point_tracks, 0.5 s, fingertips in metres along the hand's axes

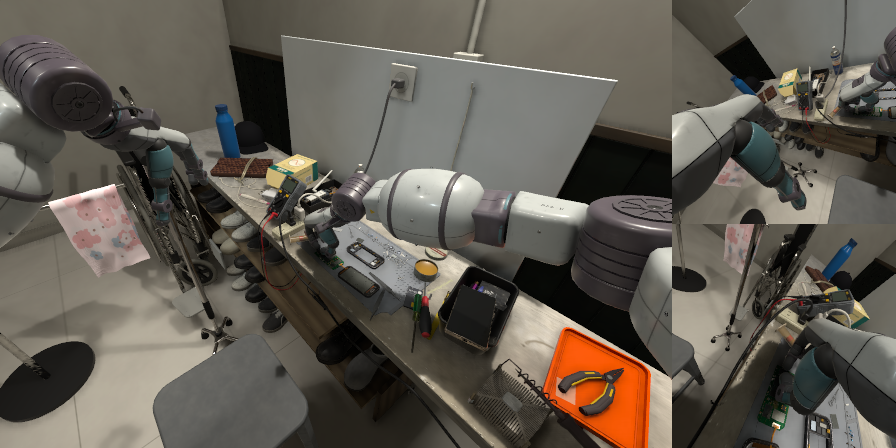R -40 77 839, 3 81 59, -63 -44 64, 0, tips 24 44 133, 27 72 136, 9 54 86. L -299 -56 574, 0 80 60, -8 60 -79, 119, tips 22 14 152, 30 -130 154, 6 -130 154. Camera 576, 0 -80 -60
0: (318.4, 215.5, 0.768)
1: (323.1, 252.0, 0.832)
2: (318.8, 248.5, 0.845)
3 thumb: (0.024, 0.044, 0.133)
4 index: (0.027, 0.072, 0.136)
5 middle: (0.009, 0.054, 0.086)
10: (159.5, 133.5, 0.501)
11: (162.0, 214.6, 0.518)
12: (197.8, 177.0, 0.629)
13 thumb: (0.022, 0.014, 0.152)
14 index: (0.030, -0.130, 0.154)
15 middle: (0.006, -0.130, 0.154)

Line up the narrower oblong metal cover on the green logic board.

0: (318.3, 216.1, 0.769)
1: (322.9, 252.5, 0.833)
2: (318.7, 249.0, 0.846)
3 thumb: (0.024, 0.045, 0.132)
4 index: (0.027, 0.071, 0.135)
5 middle: (0.009, 0.054, 0.085)
10: (159.3, 133.5, 0.501)
11: (161.8, 214.7, 0.518)
12: (197.7, 177.0, 0.629)
